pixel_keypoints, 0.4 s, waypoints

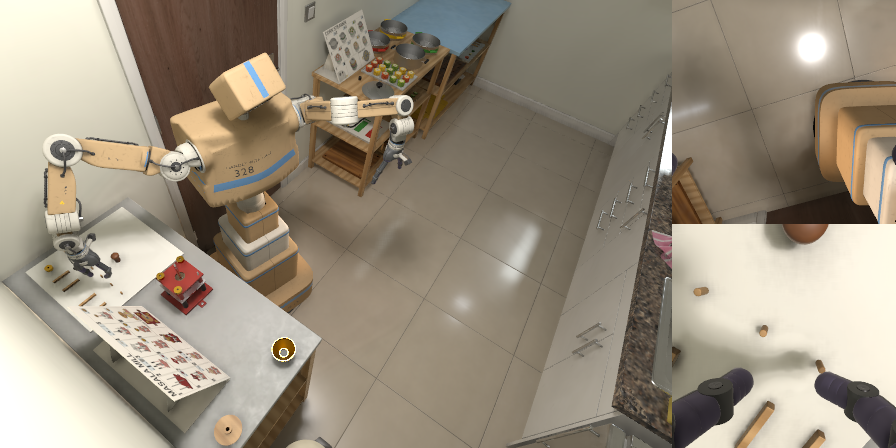R -835 178 1313, -10 59 80, 99 11 4, 37, tips 0 -27 146, 0 27 146. L 206 -203 1506, -10 60 79, -76 47 -45, 126, tips 0 75 146, 0 -74 147. Base. Camera 1305, 10 -60 -79

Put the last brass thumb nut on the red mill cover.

R226539506231572497252562512t500500500i500500500 L557390500537434500562413500 B500500500
